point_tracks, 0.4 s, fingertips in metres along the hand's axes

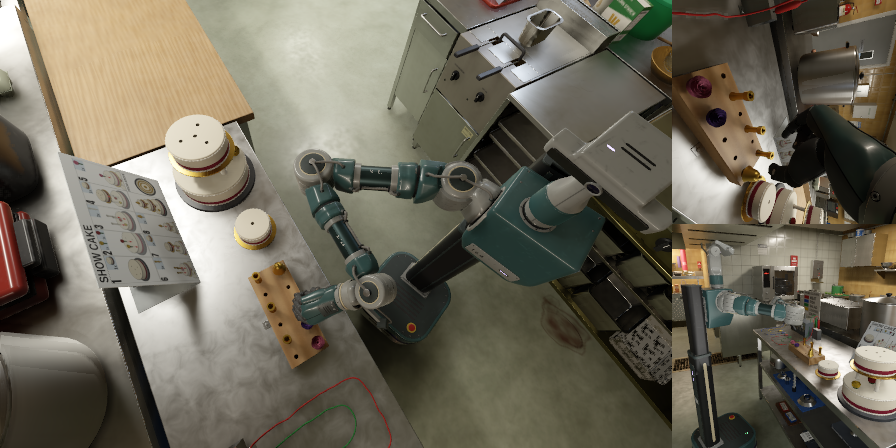R -78 192 788, -48 -11 87, -73 61 -33, 28, tips 15 17 124, 15 76 125, 6 44 74, -10 40 66, -22 39 60. Base. Camera 1822, 8 -40 -91
0: (325.8, 315.9, 0.684)
1: (311.3, 291.9, 0.796)
2: (297.1, 304.7, 0.781)
3 thumb: (0.015, 0.017, 0.124)
4 index: (0.015, 0.076, 0.125)
5 middle: (0.006, 0.044, 0.074)
6 ring: (-0.010, 0.040, 0.066)
7 little: (-0.022, 0.039, 0.060)
base: (0.000, 0.000, 0.000)

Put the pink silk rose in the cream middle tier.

0: (328.1, 324.8, 0.685)
1: (316.7, 308.7, 0.803)
2: (300.8, 318.6, 0.783)
5 middle: (0.006, 0.043, 0.074)
7 little: (-0.021, 0.039, 0.060)
